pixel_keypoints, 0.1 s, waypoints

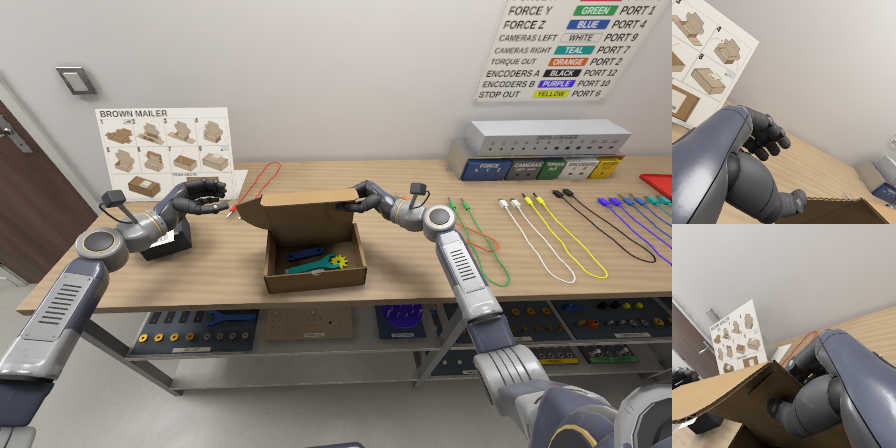R 9 -55 661, -97 22 13, -10 -81 58, 3, tips 16 31 123, 21 49 125, 5 50 125, -12 55 120, -27 51 109. L -269 -65 623, 91 -9 41, 34 74 -58, 48, tips 15 -15 124, 21 -78 125, 4 -78 125, -12 -79 121, -27 -81 109. Base. Head -5 44. Camera 1474, 0 -72 -70

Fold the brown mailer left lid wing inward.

R550452504503472509502464503t502529488i497478488m500488493r500500500l501499499 L326472498389472520380442517t500501501i500500500r500500500 B500501500 E499500
